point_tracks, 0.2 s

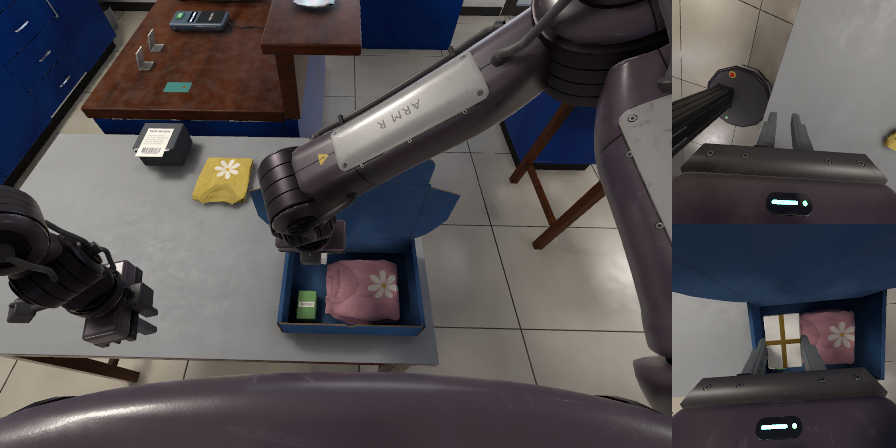R -39 46 614, 1 26 97, 100 2 -1, 44. L -323 166 542, 0 54 84, -23 -82 52, 20. Base. Head 0 57. Camera 719, 0 -54 -84
0: (309.6, 232.2, 0.498)
1: (298.4, 246.2, 0.614)
2: (331.5, 247.0, 0.613)
10: (104.4, 295.7, 0.441)
11: (148.2, 308.5, 0.552)
12: (146.4, 331.2, 0.531)
base: (0.000, 0.000, 0.000)
head: (-0.001, 1.000)

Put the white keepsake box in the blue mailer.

0: (301.1, 242.5, 0.530)
1: (292.2, 253.9, 0.646)
2: (322.8, 254.6, 0.645)
10: (104.6, 295.4, 0.441)
11: (148.3, 308.3, 0.552)
12: (146.5, 331.0, 0.531)
